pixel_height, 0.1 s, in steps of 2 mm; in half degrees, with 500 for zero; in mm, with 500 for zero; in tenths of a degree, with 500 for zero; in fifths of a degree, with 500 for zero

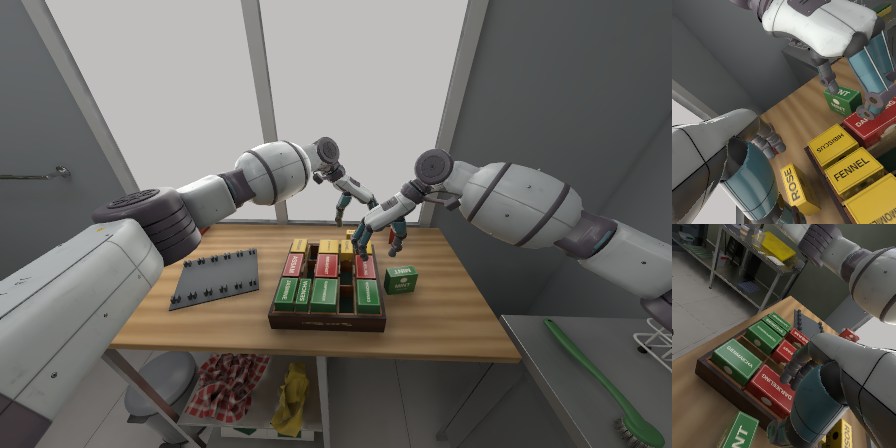R 116 392 478, -1 100 1, -99 -1 -11, 57, tips 21 19 153, 30 96 155, 6 96 155. L 68 402 645, -1 100 1, -100 -1 7, 90, tips 21 -2 154, 30 -113 155, 6 -113 155. Base. Head 2 32. Camera 1423, 0 53 85, 100 0 0

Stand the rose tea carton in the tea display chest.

R397257513499496499501t500500500i500500500m500499500 L355224506501500499499t500500500i500500500m500501500 B500500500
